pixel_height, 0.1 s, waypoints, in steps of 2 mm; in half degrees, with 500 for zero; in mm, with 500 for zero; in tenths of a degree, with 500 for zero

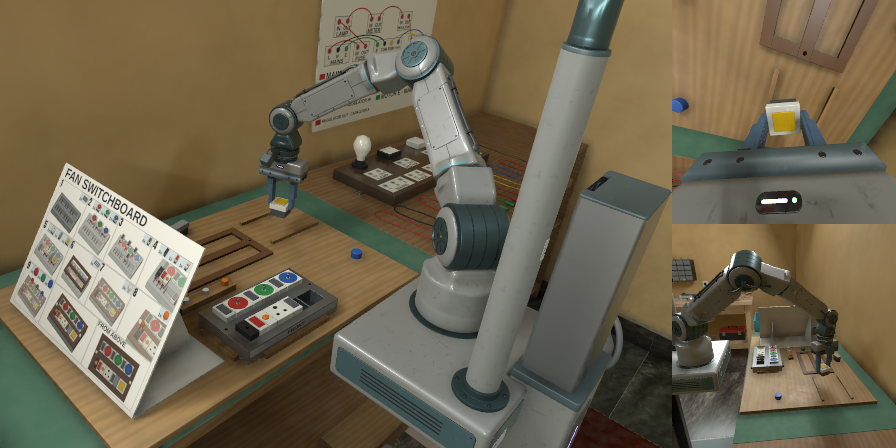R -72 652 1271, -1 100 0, -94 -1 34, 44. Base. Camera 1578, 5 48 87, 99 -10 0

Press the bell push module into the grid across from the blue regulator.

R285205471499507500490 B500500500
